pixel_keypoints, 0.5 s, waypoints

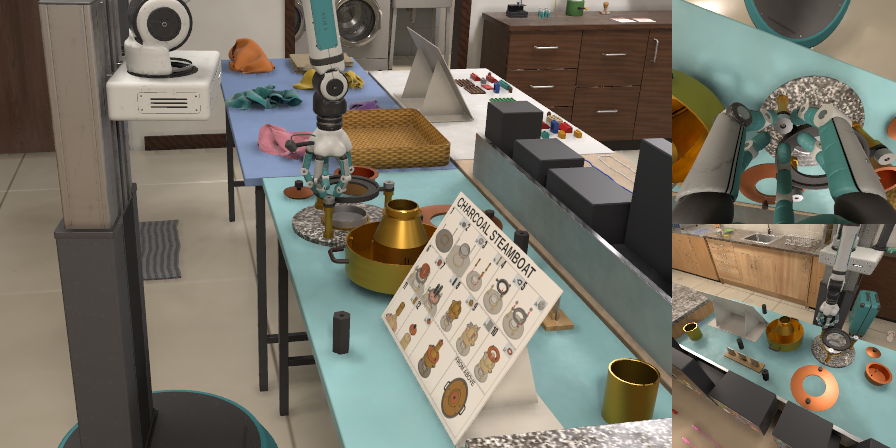R -19 -85 1998, -2 92 40, 43 -35 83, 36, tips 0 -26 147, 25 -9 147, 15 21 146, -15 21 147, -25 -8 147. Base. Camera 847, 2 -92 -39

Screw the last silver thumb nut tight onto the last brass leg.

R492385504488462505496451502t500500500i500500500m500500500r500500500l500500500 B500500500
